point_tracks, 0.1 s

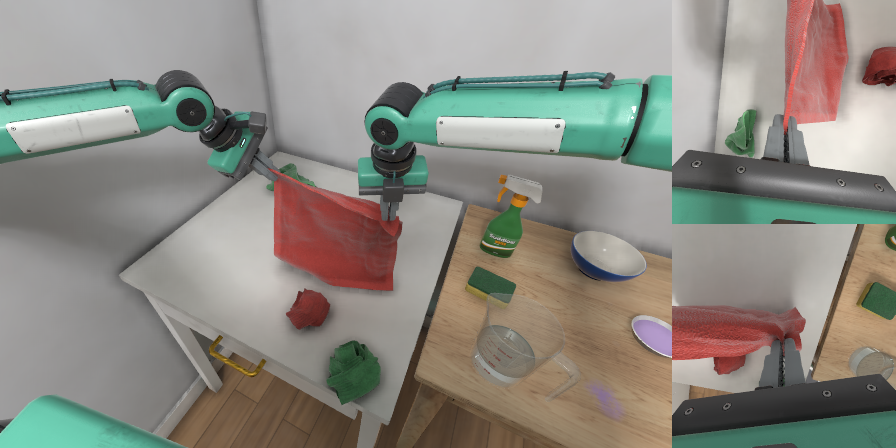R 101 -21 606, 8 62 78, 100 -2 -8, 3. L -130 -103 639, 46 38 80, -38 90 -21, 3. Base. Head 17 42. Camera 1388, 0 -74 -67
0: (391.4, 163.7, 0.513)
1: (381.5, 212.0, 0.607)
2: (393.7, 211.7, 0.605)
10: (227.4, 136.1, 0.542)
11: (268.4, 176.9, 0.636)
12: (273.2, 167.2, 0.641)
base: (0.000, 0.000, 0.000)
head: (0.295, 0.732)

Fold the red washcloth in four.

0: (390.4, 164.7, 0.524)
1: (380.7, 212.0, 0.618)
2: (393.0, 211.7, 0.616)
10: (229.1, 135.5, 0.544)
11: (270.0, 175.9, 0.638)
12: (274.3, 167.1, 0.642)
head: (0.293, 0.730)
